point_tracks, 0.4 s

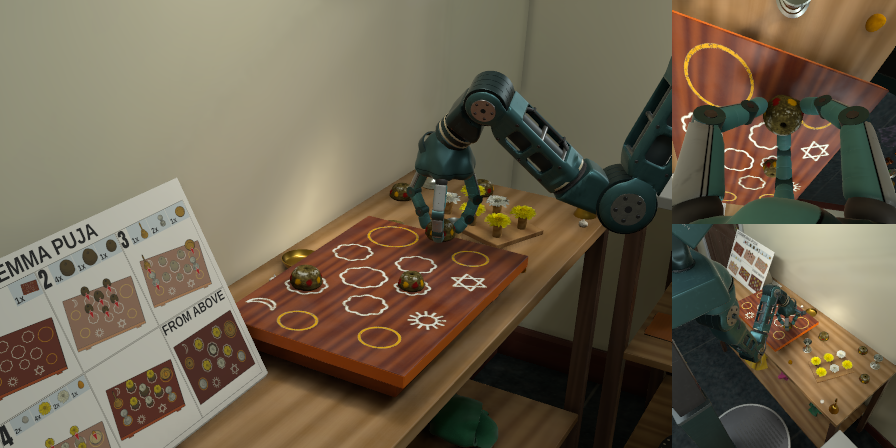R 171 3 1652, -2 92 40, 73 29 -62, 42, tips 0 -30 152, 25 15 152, -26 15 152. Base. Camera 763, 3 -92 -40
0: (445.1, 155.6, 1.604)
1: (425.0, 219.6, 1.671)
2: (455.5, 230.8, 1.633)
3: (0.000, -0.030, 0.152)
4: (0.025, 0.015, 0.152)
5: (-0.026, 0.015, 0.152)
base: (0.000, 0.000, 0.000)

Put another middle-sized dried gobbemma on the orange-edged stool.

0: (422.0, 170.1, 1.553)
1: (404.9, 237.5, 1.613)
2: (430.8, 245.5, 1.588)
3: (0.000, -0.022, 0.150)
4: (0.014, 0.008, 0.148)
5: (-0.014, 0.008, 0.148)
